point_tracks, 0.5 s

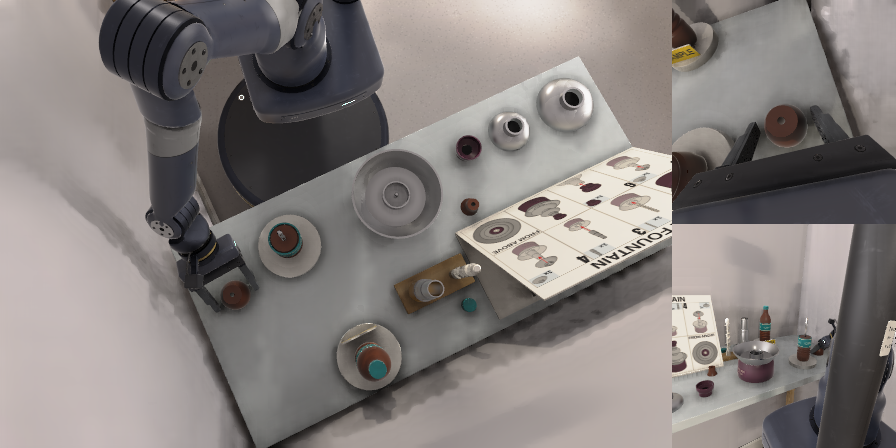R -199 138 981, 33 70 63, -87 49 -8, 75. Camera 1871, 0 -15 -99
0: (202.8, 252.8, 0.905)
1: (254.9, 281.2, 0.985)
2: (212.0, 305.4, 0.977)

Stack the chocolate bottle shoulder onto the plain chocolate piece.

0: (202.7, 252.6, 0.905)
1: (248.3, 284.7, 0.984)
2: (218.4, 301.5, 0.978)
